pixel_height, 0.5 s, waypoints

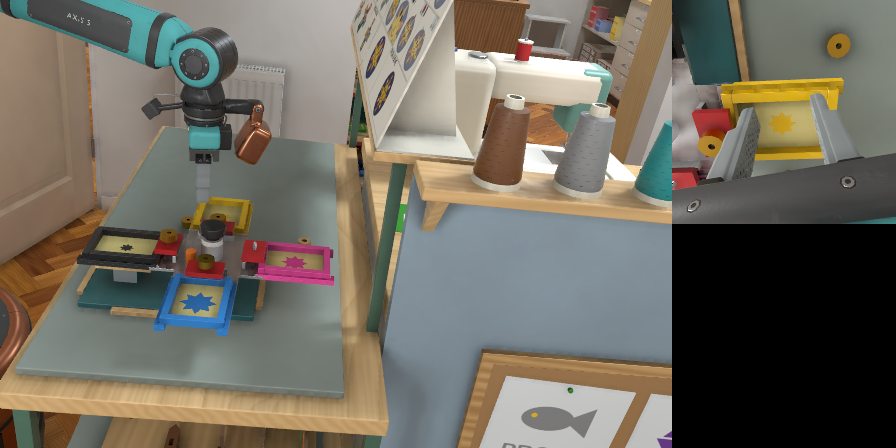R -173 497 1037, 0 100 -1, -20 1 98, 43. Camera 620, 5 46 89, 99 -11 0

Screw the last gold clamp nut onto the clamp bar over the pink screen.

R193182113501346501500
